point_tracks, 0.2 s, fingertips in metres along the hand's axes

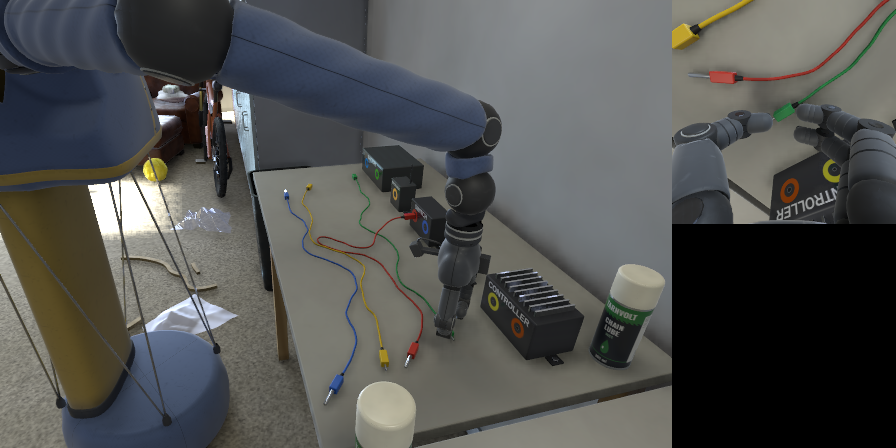R 210 181 819, 0 89 46, 42 -42 80, 26, tips 0 -25 159, 15 23 160, -15 23 160. Base. Camera 571, 1 -88 -47
0: (456.9, 266.0, 0.764)
1: (445.7, 327.9, 0.801)
2: (451.0, 313.1, 0.838)
3 thumb: (0.000, -0.025, 0.159)
4 index: (0.015, 0.023, 0.160)
5 middle: (-0.015, 0.023, 0.160)
base: (0.000, 0.000, 0.000)

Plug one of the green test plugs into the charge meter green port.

0: (455.5, 264.2, 0.768)
1: (441.4, 324.8, 0.808)
2: (452.5, 312.2, 0.840)
4 index: (0.015, 0.024, 0.160)
5 middle: (-0.015, 0.024, 0.160)
